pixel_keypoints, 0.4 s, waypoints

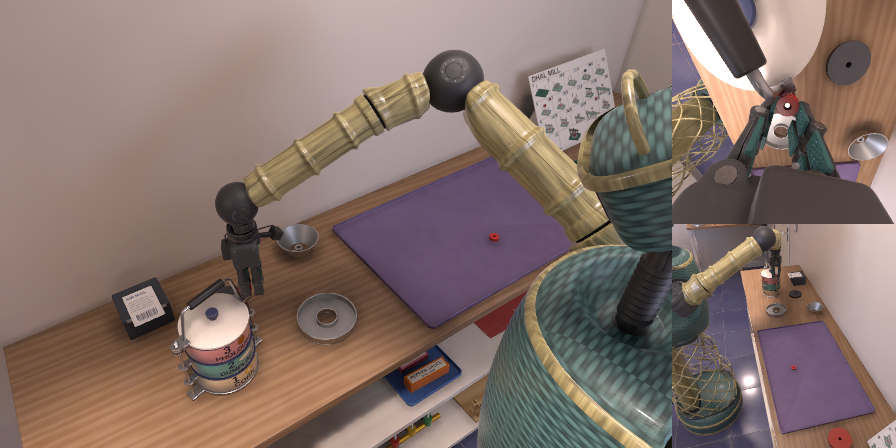R -192 135 1207, 3 76 65, -14 -64 76, 26. Base. Camera 1087, -3 -76 -65

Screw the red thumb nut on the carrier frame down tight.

R409531498415593507416584490 B500500500
